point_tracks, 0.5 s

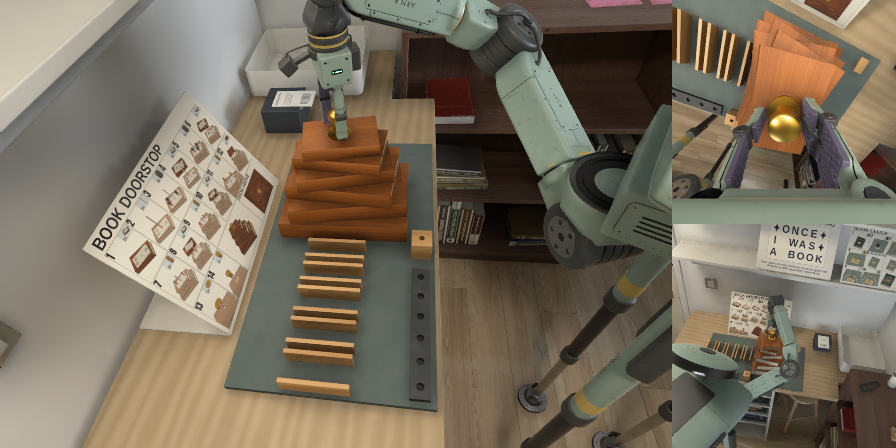R 3 -192 763, 10 64 76, -25 -72 65, 46. Base. Camera 1570, -10 -65 -76
0: (329.8, 58.7, 0.672)
1: (341.2, 130.2, 0.741)
2: (332.3, 110.3, 0.784)
base: (0.000, 0.000, 0.000)

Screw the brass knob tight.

0: (330.4, 58.7, 0.671)
1: (354.2, 121.2, 0.755)
2: (319.8, 118.6, 0.770)
